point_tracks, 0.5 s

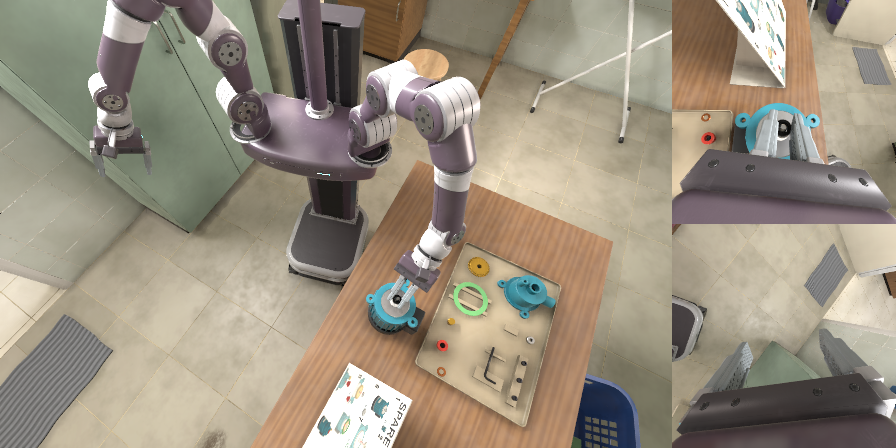R -568 -148 820, -33 61 72, -85 12 -50, 94. L 157 193 776, -42 82 39, -78 -55 31, 21. Base. Camera 1004, -3 -45 -89
0: (116.9, 131.4, 0.734)
1: (149.5, 167.6, 0.849)
2: (98.7, 169.0, 0.791)
10: (421.4, 262.3, 0.729)
11: (389.7, 293.2, 0.783)
12: (403.0, 303.2, 0.770)
base: (0.000, 0.000, 0.000)

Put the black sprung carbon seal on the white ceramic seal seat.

0: (116.9, 131.4, 0.734)
1: (149.5, 167.5, 0.849)
2: (98.8, 169.0, 0.791)
10: (419.9, 264.5, 0.743)
11: (392.1, 297.1, 0.793)
12: (398.5, 302.0, 0.787)
